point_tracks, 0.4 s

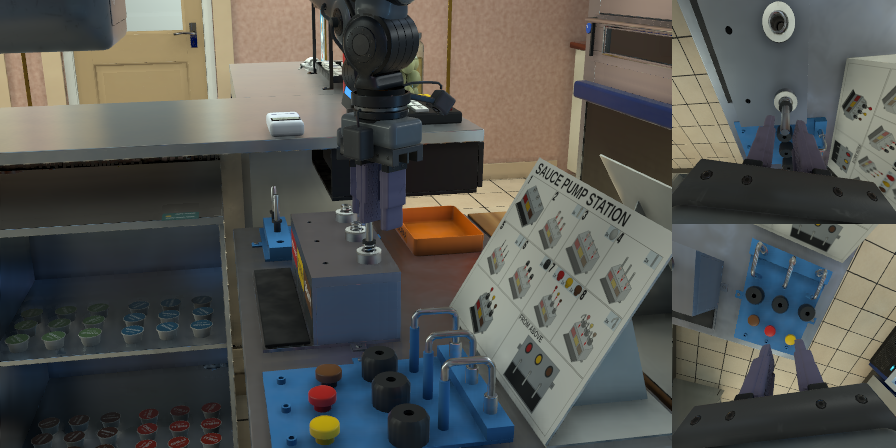R 55 -11 965, 2 95 31, 63 23 -75, 29. L 51 -30 1245, 0 99 15, 99 2 -12, 26. Base. Camera 561, -2 -95 -31
0: (379.7, 117.3, 0.928)
1: (366.8, 210.0, 0.984)
2: (393.4, 218.8, 0.947)
10: (367.7, 127.9, 1.228)
11: (381.6, 204.4, 1.243)
12: (352.9, 204.0, 1.248)
base: (0.000, 0.000, 0.000)

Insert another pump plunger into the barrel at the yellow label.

0: (380.0, 117.6, 0.929)
1: (367.2, 210.3, 0.984)
2: (393.7, 219.1, 0.948)
10: (351.7, 106.8, 1.272)
11: (365.1, 180.9, 1.290)
12: (337.5, 180.5, 1.295)
